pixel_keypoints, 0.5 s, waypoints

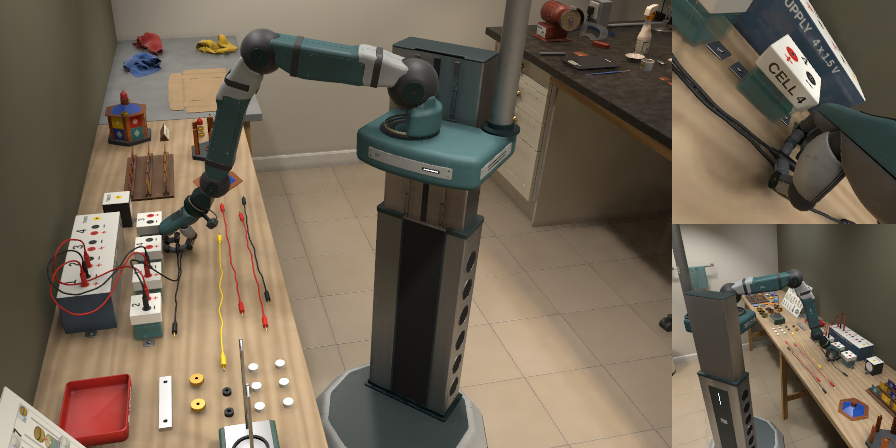R -417 74 1746, -3 78 62, -99 4 -10, 0, tips 17 36 105, 19 55 108, 7 44 66. Base. Camera 947, 1 -86 -50

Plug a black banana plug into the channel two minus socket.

R348465490357521488349522489t503521486i506477482m500501497 B500500500
